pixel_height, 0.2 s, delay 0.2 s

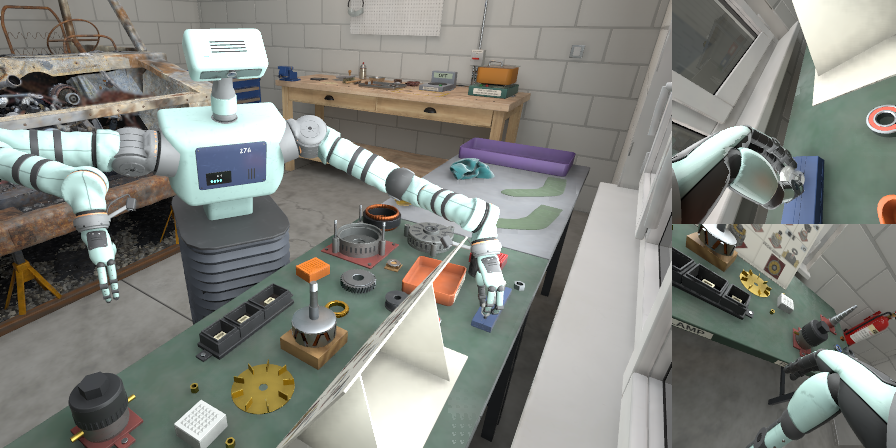R -465 493 733, -5 99 11, 43 12 -90, 81, tips 13 -10 103, 18 89 104, 3 90 105. L 343 565 753, 4 100 -2, -18 3 98, 12, tips 13 -26 104, 20 -50 105, 5 -51 105. Base. Camera 606, 1 43 90, 100 -1 0

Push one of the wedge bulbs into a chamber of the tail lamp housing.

R112280114 L491281108500500500488t501485495i498509497m500508497 B500500500
